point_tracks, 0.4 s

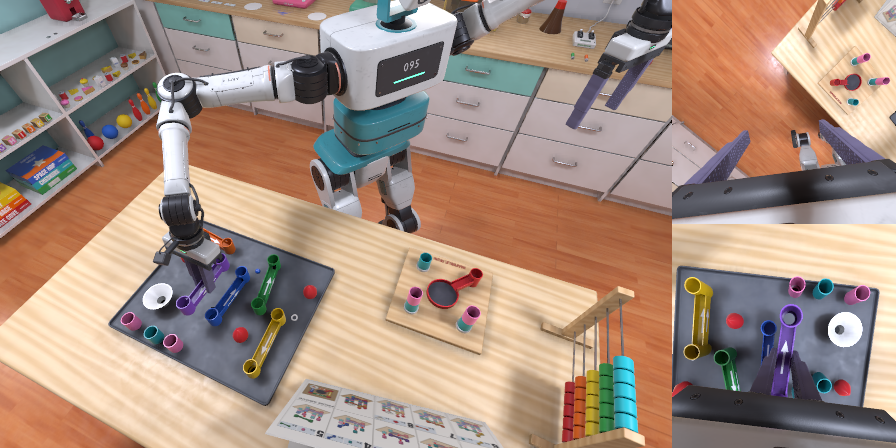R -340 157 898, -5 72 69, -90 -34 28, 25. L 576 -250 772, 2 62 78, -86 40 -30, 128. Base. Camera 899, -2 -62 -78
0: (193.4, 252.8, 0.815)
1: (210.9, 286.8, 0.892)
2: (197.3, 280.1, 0.905)
10: (628.0, 57.5, 0.678)
11: (571.4, 121.5, 0.749)
12: (613.8, 101.3, 0.794)
base: (0.000, 0.000, 0.000)

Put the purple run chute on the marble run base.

0: (230.0, 243.1, 0.789)
1: (243.4, 276.1, 0.871)
2: (235.7, 274.8, 0.874)
10: (628.0, 57.6, 0.678)
11: (571.4, 121.6, 0.750)
12: (613.8, 101.3, 0.794)
